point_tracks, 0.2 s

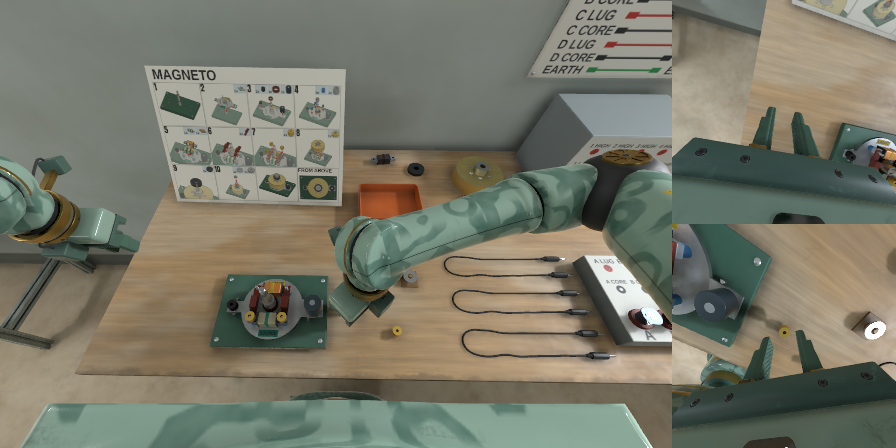R 44 153 497, 0 58 82, 72 -56 40, 33. L -381 38 482, -1 33 94, 100 0 1, 24. Base. Head 0 55. Camera 538, 0 -57 -82
0: (365.2, 279.7, 0.398)
1: (349.0, 316.2, 0.486)
2: (368.9, 296.4, 0.507)
10: (56.4, 221.7, 0.369)
11: (133.8, 244.4, 0.482)
12: (109.0, 244.5, 0.482)
base: (0.000, 0.000, 0.000)
head: (0.000, 0.962)

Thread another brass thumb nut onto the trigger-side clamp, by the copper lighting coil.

0: (363.3, 284.2, 0.416)
1: (347.9, 318.6, 0.503)
2: (367.3, 299.4, 0.524)
10: (56.3, 221.8, 0.369)
11: (133.7, 244.5, 0.482)
12: (109.0, 244.5, 0.482)
